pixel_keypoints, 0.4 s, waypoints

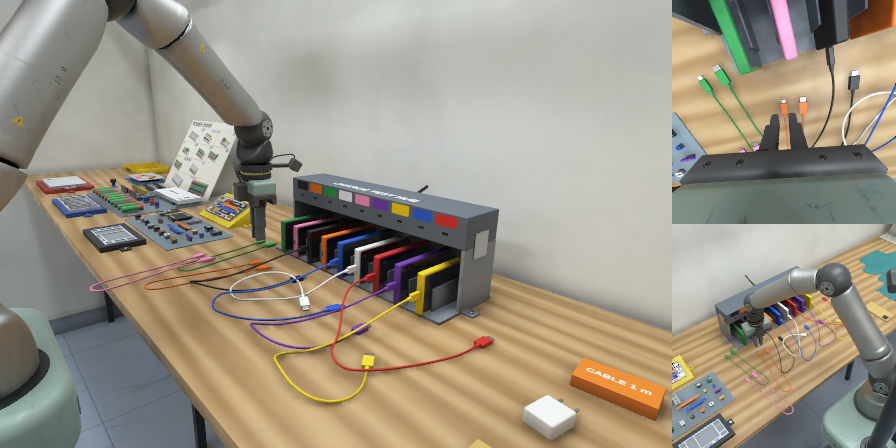R -168 20 919, -1 96 28, 49 24 -84, 13. Base. Camera 344, 1 -96 -28

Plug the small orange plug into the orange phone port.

R415465530418546509423547507 B500500500
